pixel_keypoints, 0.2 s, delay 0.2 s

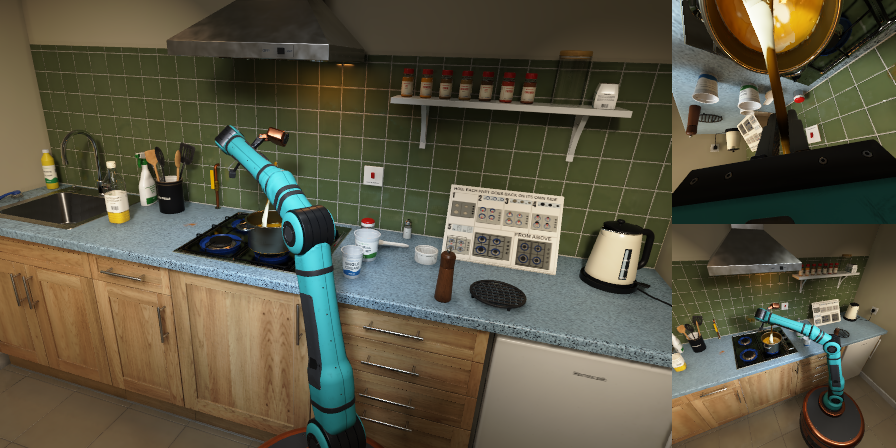R -232 -158 1601, 60 59 54, -45 -31 84, 13. Base. Camera 720, 3 -93 -36

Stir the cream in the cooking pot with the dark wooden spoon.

R424404526449430531447427524 B500500500
